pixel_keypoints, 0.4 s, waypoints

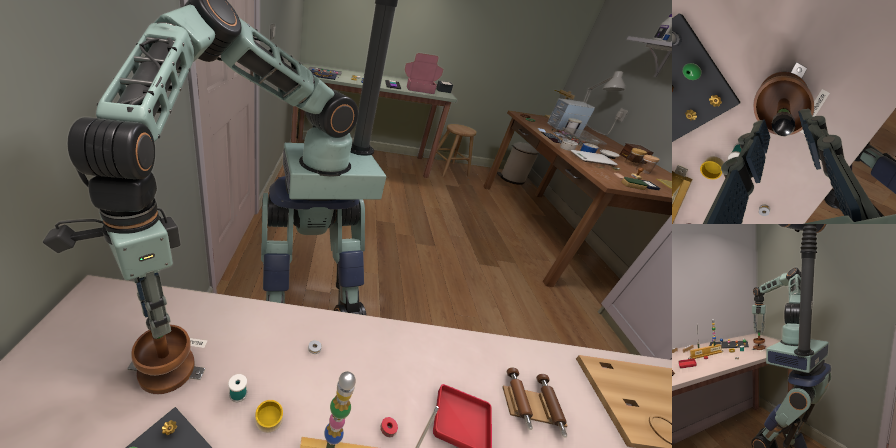R -291 145 550, -12 83 55, -63 -49 60, 39. Base. Camera 1389, 13 -82 -55

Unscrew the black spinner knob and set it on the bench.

R306546499307654486330613511
